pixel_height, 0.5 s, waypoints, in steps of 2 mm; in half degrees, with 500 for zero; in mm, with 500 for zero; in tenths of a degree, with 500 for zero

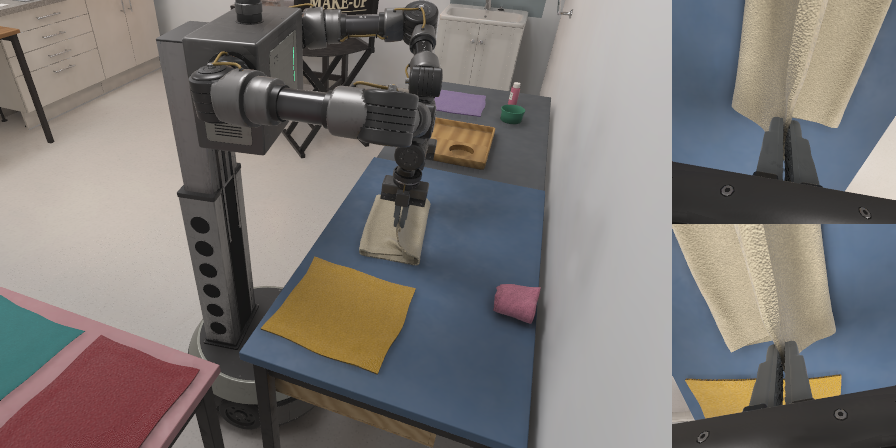R 181 736 1025, -4 100 1, 96 4 -26, 5. L 239 733 1259, -4 100 -1, -97 -4 25, 4. Base. Camera 1668, 1 59 81, 100 -2 0

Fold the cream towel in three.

R373240429500500500495 L386193429502500499496 B500500500
